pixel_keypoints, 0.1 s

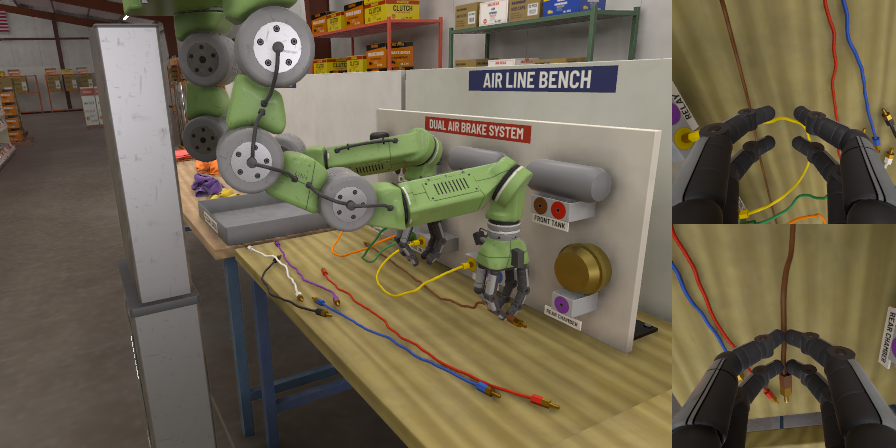R 323 165 1005, 5 96 29, 94 -14 31, 0, tips 19 -6 147, 18 8 148, -18 9 148, -18 -8 148. L 196 77 1196, 4 96 28, -98 9 -18, 18, tips 19 17 147, 18 -17 147, -18 -17 147, -18 17 147. Base. Camera 1360, -4 -96 -28

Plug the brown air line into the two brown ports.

R675537436668630437676627437t500519489i500473484m500471484r500528484 L586473496577550496596546497t500500499i500500499m500500500r500501500 B500500500
